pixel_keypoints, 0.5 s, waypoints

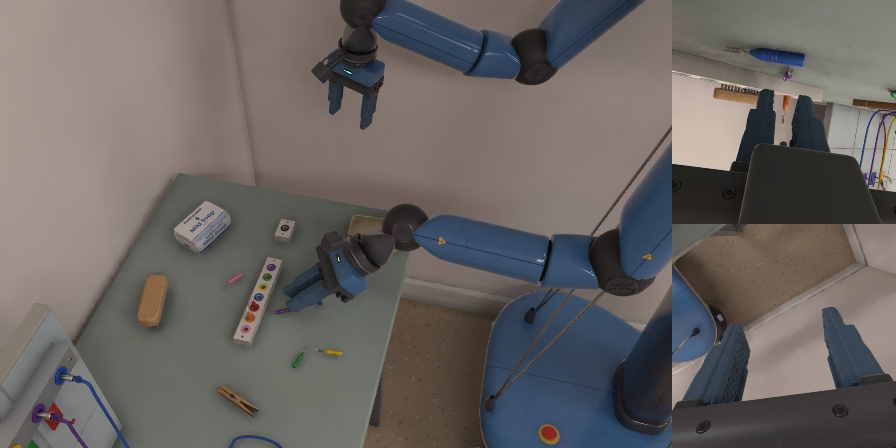R 28 -210 1272, -7 67 74, -82 -46 34, 60. L -69 122 1118, -80 52 28, 24 73 -64, 18. Camera 955, -2 -66 -75

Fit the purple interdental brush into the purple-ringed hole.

R519254500 L511561507456628507452601507
